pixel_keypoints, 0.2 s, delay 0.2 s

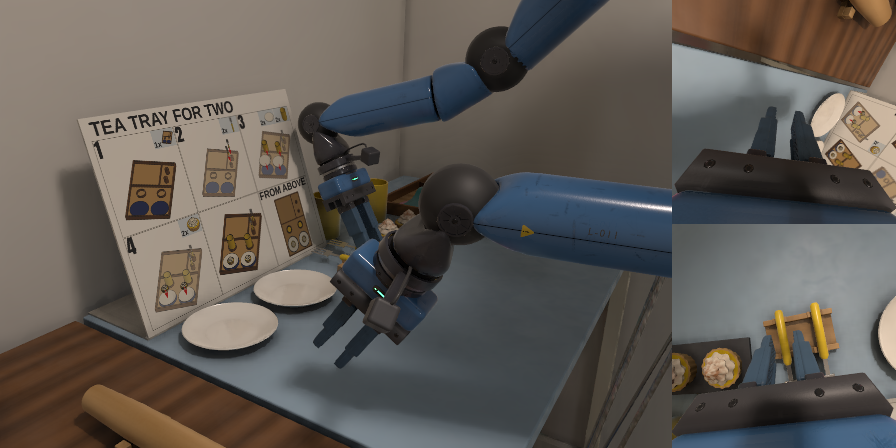R 57 27 1042, 39 92 2, -59 27 -77, 26. L 1 135 655, -51 69 52, -73 -67 17, 22. Base. Camera 411, 0 -94 -33

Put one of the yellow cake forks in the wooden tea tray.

R506439504535529495529534514 L561576499 B500500500
